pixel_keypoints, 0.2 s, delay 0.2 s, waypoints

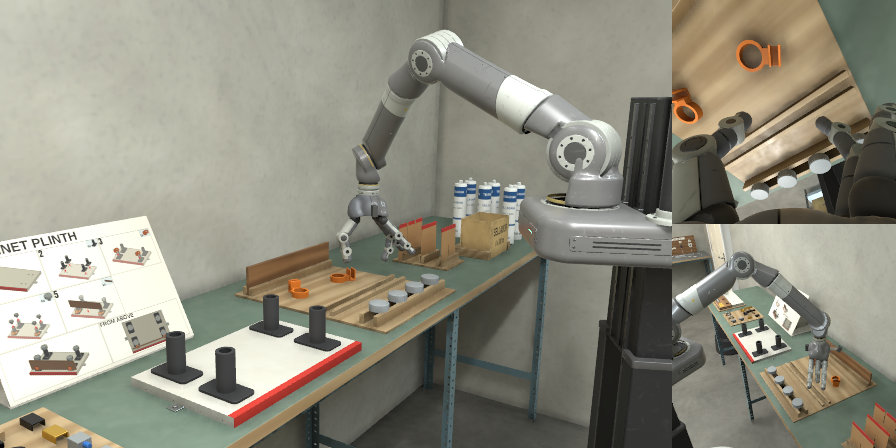R 86 87 1766, -2 98 20, 96 -4 27, 88, tips 0 -57 176, 30 121 161, 0 55 178, -30 125 157. Base. Camera 535, 1 -98 -20

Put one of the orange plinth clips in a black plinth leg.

R528483499508547499547543500t500500500i500504497m500500500r500499500 B580506587
